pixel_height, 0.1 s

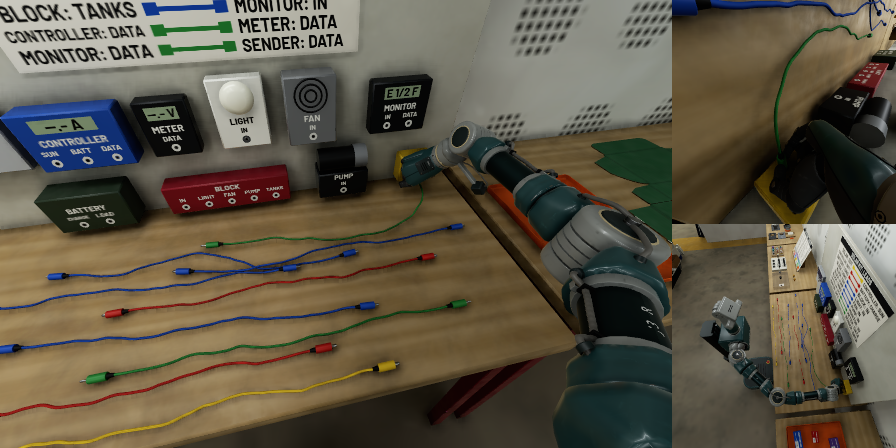R 219 486 675, 9 62 78, -88 41 -23, 4, tips 21 33 106, 19 59 108, 6 46 62, -10 44 56, -22 42 51. Base. Head -12 45. Camera 519, 0 71 71, 100 0 0

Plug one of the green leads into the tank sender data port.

R413176033500500500504t500497500i499502499m500500500r500500499l500500500 B500500500
